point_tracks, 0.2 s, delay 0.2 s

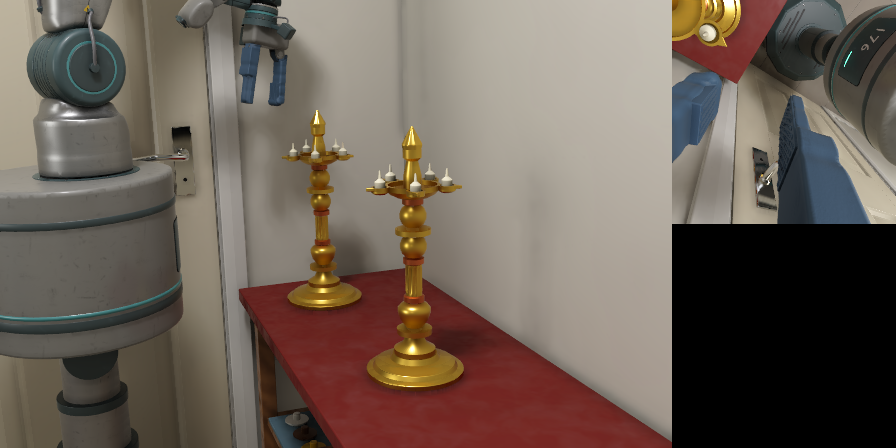R -167 -245 1527, -15 98 9, -79 -6 -60, 50. Base. Camera 520, -3 -97 -22
0: (257.4, 34.3, 1.516)
1: (264.3, 99.4, 1.549)
2: (233.3, 93.8, 1.506)
base: (0.000, 0.000, 0.000)

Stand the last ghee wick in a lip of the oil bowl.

0: (236.5, 25.5, 1.476)
1: (243.3, 92.6, 1.508)
2: (210.9, 86.2, 1.465)
